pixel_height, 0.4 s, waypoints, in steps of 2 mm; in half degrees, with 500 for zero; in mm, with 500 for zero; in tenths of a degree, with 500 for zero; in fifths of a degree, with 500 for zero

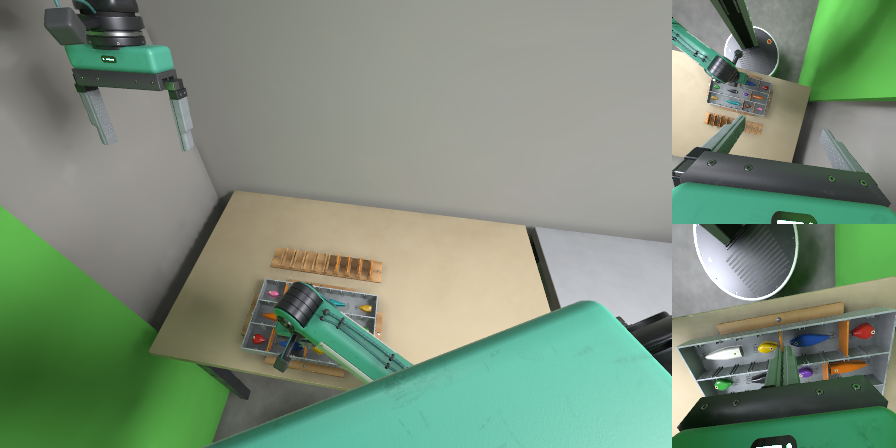R -70 755 246, 0 100 0, -99 0 16, 1. L -281 268 385, -5 96 -28, -100 -2 9, 110. Base. Head -19 50. Camera 1648, 0 77 63, 100 0 0

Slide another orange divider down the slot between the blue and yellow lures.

R306344438500500500499 L146137690500500500500 B500500500
